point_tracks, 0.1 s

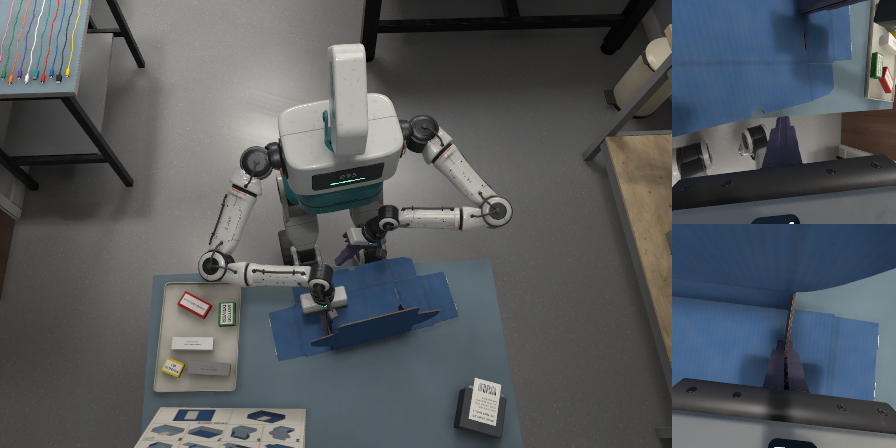R -27 313 1642, 5 66 75, -98 19 -10, 2. L 11 119 1721, -55 53 65, -78 -5 -62, 0. Base. Camera 1654, 2 -38 -92
0: (323.5, 304.0, 1.552)
1: (329.9, 324.5, 1.643)
2: (322.7, 326.1, 1.641)
10: (360.0, 241.1, 1.643)
11: (335.9, 260.0, 1.715)
12: (340.8, 260.1, 1.727)
base: (0.000, 0.000, 0.000)

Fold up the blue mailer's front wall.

0: (319.7, 306.8, 1.557)
1: (329.0, 325.6, 1.650)
2: (322.6, 327.1, 1.650)
10: (360.3, 243.0, 1.645)
11: (336.3, 261.9, 1.716)
12: (341.1, 261.9, 1.729)
